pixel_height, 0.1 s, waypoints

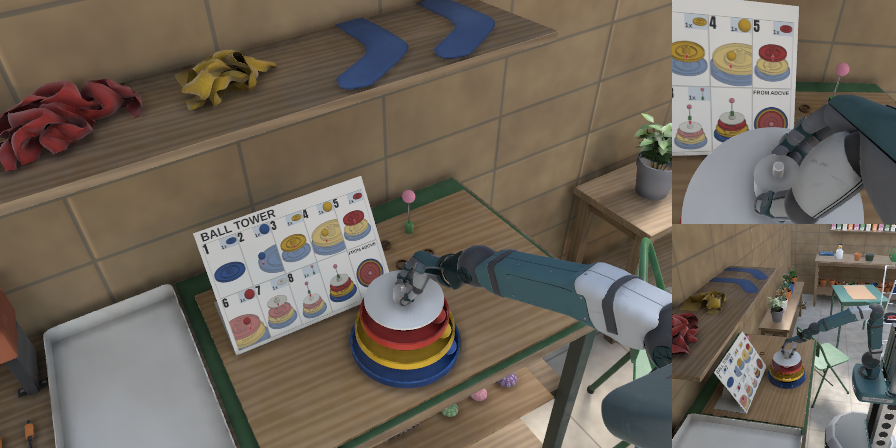R 67 871 846, -56 83 0, 1 1 100, 36, tips 13 18 124, 21 68 125, 4 70 125. Base. Camera 1050, -5 63 78, 100 9 0

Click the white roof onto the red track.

R402290174500499500485t505541485i499472490m500485495 B500500500
